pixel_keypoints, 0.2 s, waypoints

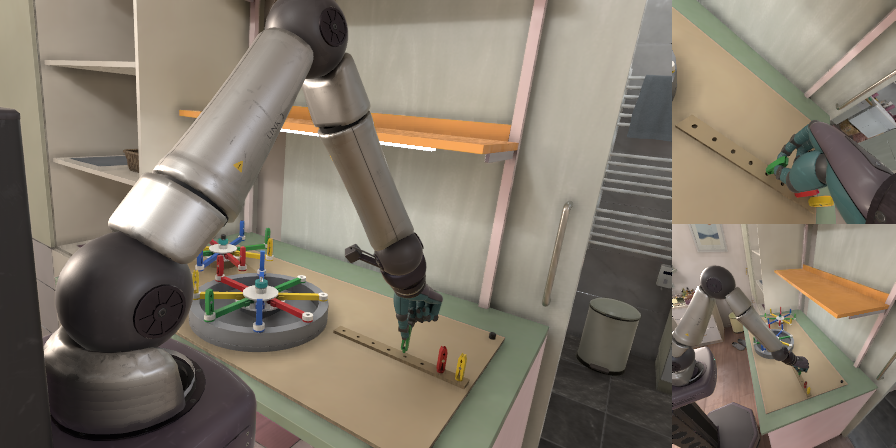R 141 212 854, -5 95 30, 56 -22 80, 0, tips 15 39 124, 18 60 125, 6 44 70, -10 40 61, -21 40 55. Base. Camera 483, 8 -96 -26

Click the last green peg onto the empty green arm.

R532511594525592591525586592t502516494i501485494m501500495r500501495l500501496 B500501500
